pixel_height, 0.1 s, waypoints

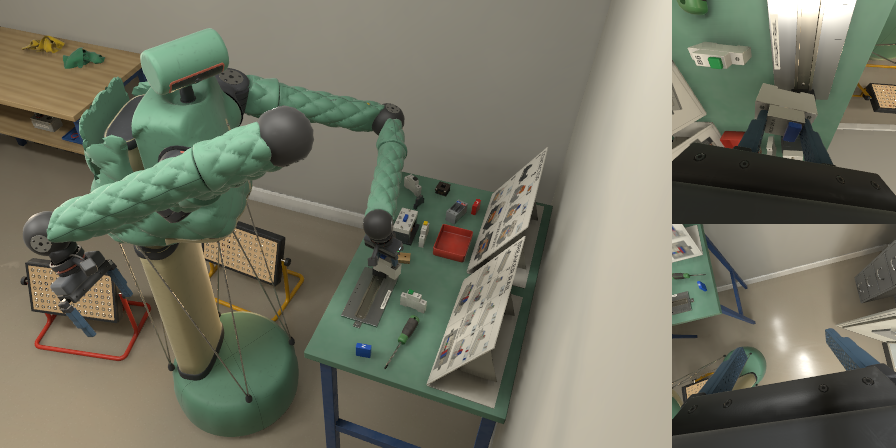R -509 1014 805, 37 90 -22, -39 -6 -92, 110. L 126 1405 1306, 18 95 25, -81 -1 59, 44. Base. Camera 1534, -2 69 72, 100 3 0

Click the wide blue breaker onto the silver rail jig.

R107310521500500500500 L377263099503474498490 B500500500
